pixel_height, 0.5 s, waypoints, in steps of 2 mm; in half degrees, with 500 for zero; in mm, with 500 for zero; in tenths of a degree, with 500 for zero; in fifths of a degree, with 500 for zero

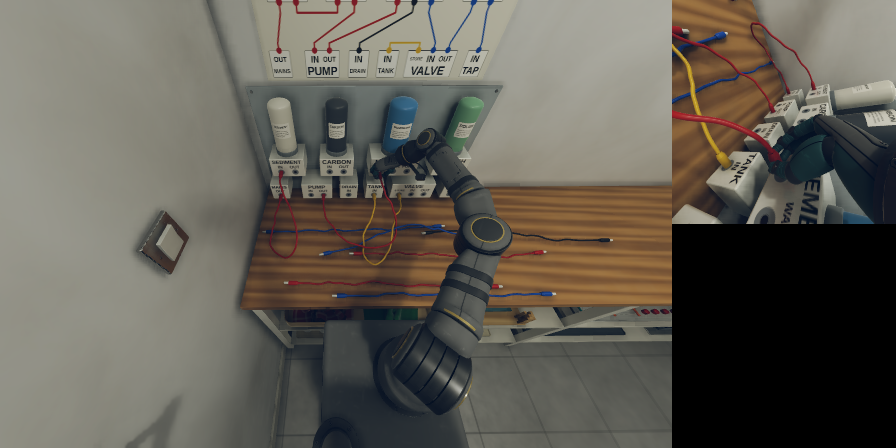R 162 532 640, 0 90 43, -100 0 1, 8, tips 12 29 104, 21 50 105, 6 50 105. Base. Head 0 52. Camera 1537, 0 79 62, 100 0 0

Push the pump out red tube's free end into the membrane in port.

R379173502500500500492t502526488i497485494m499489495 B500500500
